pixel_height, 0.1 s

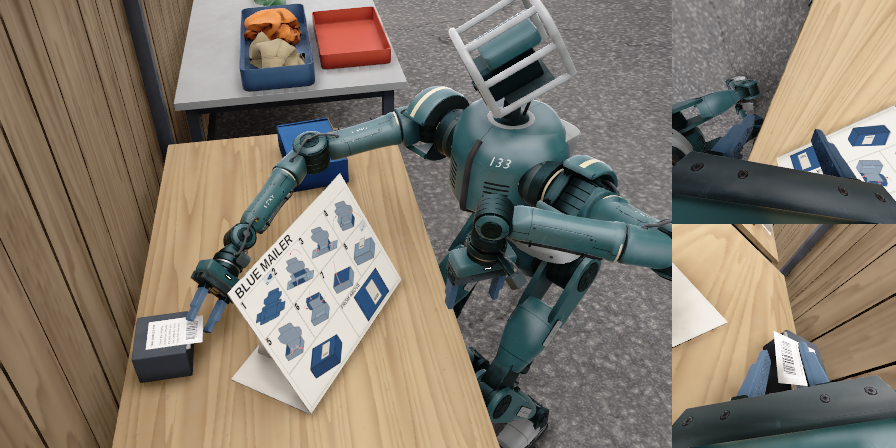R -337 1000 962, -34 32 -88, -56 -82 -8, 40. L 208 896 899, -8 99 11, -96 -5 -28, 80. Base. Camera 1086, -3 62 79, 100 5 0

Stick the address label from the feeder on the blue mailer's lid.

R197320091500500500470 L471296190 B500500500
